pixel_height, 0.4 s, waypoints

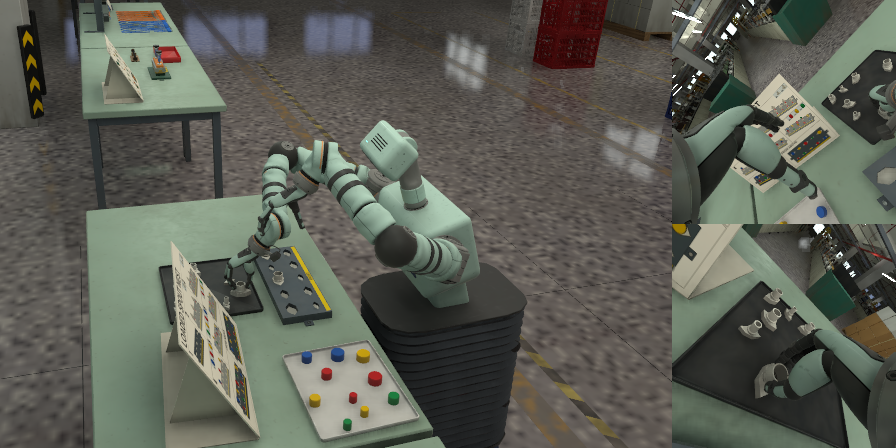R -224 1020 1652, 0 100 -1, -99 0 -11, 22, tips 13 19 105, 18 54 106, 4 53 106. L -98 754 1489, 0 100 0, 95 0 32, 81, tips 13 10 103, 18 -89 104, 3 -90 105. Base. Camera 1056, 2 44 90, 100 -4 0

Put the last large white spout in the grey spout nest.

R239282042500500500484t501509498i500496499m500498498 L281227302500500500500 B500500500
